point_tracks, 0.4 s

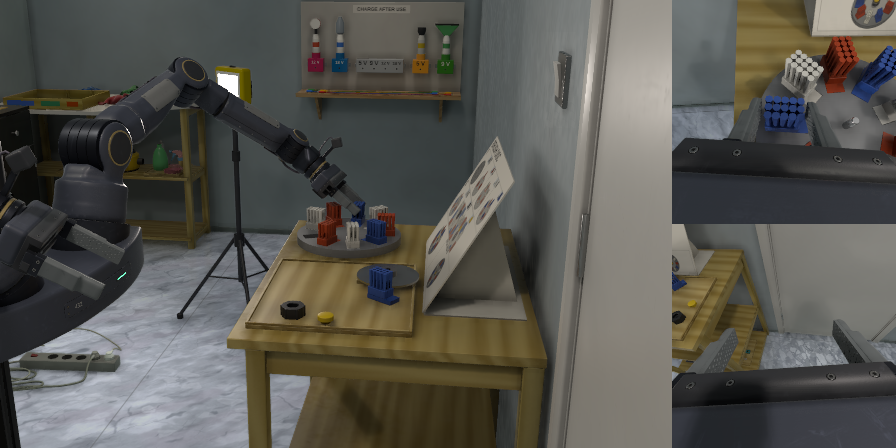R -294 58 954, 86 46 21, 7 30 -95, 110. L 53 -44 1891, 74 68 -1, -28 29 -92, 50. Base. Camera 591, 0 -95 -30
0: (12.3, 225.1, 0.929)
1: (113.5, 251.5, 1.016)
2: (90.1, 288.8, 0.893)
10: (321.1, 173.0, 1.892)
11: (352.8, 209.2, 1.859)
12: (359.8, 201.8, 1.923)
base: (0.000, 0.000, 0.000)

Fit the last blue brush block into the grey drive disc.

10: (320.4, 171.2, 1.890)
11: (351.6, 207.9, 1.853)
12: (359.6, 199.6, 1.925)
